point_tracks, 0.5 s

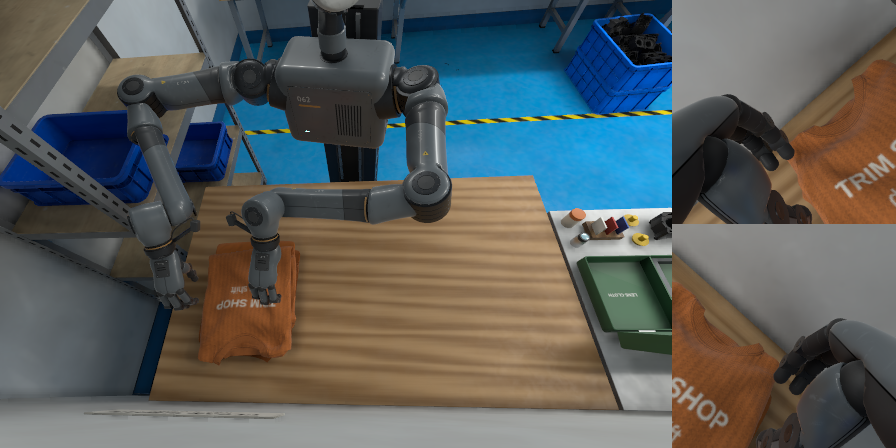R -380 172 805, 8 48 87, 9 87 -48, 44, tips 16 16 124, 26 77 125, 6 77 125, -15 77 121. L -175 156 790, 8 49 87, 12 -87 48, 44, tips 17 -17 123, 26 -77 125, 6 -77 125, -15 -77 121. Base. Camera 957, -8 -48 -87
0: (165.5, 272.9, 0.700)
1: (193.0, 276.5, 0.820)
2: (189.7, 300.1, 0.789)
3: (0.016, 0.016, 0.124)
4: (0.026, 0.077, 0.125)
5: (0.006, 0.077, 0.125)
6: (-0.015, 0.077, 0.121)
10: (253.2, 266.1, 0.686)
11: (270.4, 271.1, 0.806)
12: (265.0, 294.9, 0.775)
13: (0.017, -0.017, 0.123)
14: (0.026, -0.077, 0.125)
15: (0.006, -0.077, 0.125)
16: (-0.015, -0.077, 0.121)
base: (0.000, 0.000, 0.000)

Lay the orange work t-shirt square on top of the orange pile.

0: (165.8, 244.3, 0.722)
1: (192.2, 251.4, 0.843)
2: (189.2, 273.9, 0.812)
3: (0.017, 0.015, 0.124)
4: (0.026, 0.078, 0.125)
5: (0.006, 0.078, 0.125)
6: (-0.015, 0.078, 0.121)
10: (257.4, 238.9, 0.707)
11: (274.2, 247.1, 0.827)
12: (268.0, 269.7, 0.798)
13: (0.017, -0.016, 0.123)
16: (-0.015, -0.078, 0.121)
